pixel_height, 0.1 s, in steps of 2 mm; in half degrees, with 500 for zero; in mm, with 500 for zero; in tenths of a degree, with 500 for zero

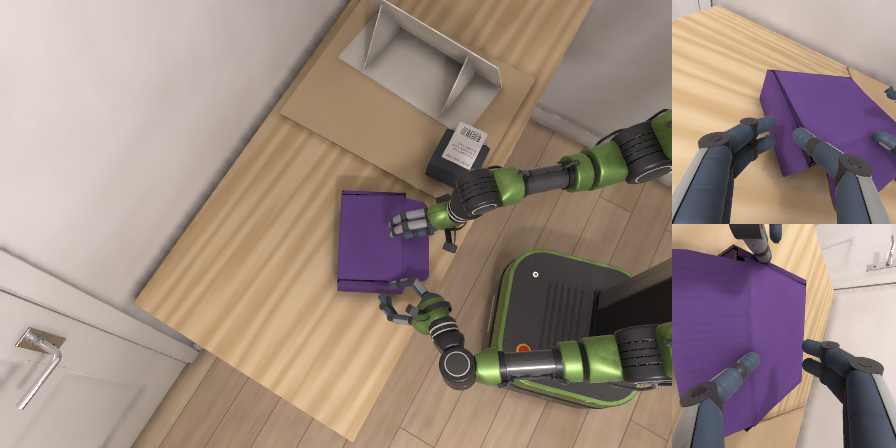R 143 1213 411, -78 62 -9, -61 -79 -7, 47, tips 0 -36 147, 12 28 146, -12 27 147. L 118 1259 278, -68 52 51, 43 -27 86, 18, tips 0 18 145, 12 -17 146, -12 -16 146. Base. Camera 2144, 0 94 33, 100 0 0

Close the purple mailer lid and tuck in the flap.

R400226481500500501501t500500499i500499500m500500500 L390294435497500498496t500496500i500500500m500500500 B500500500
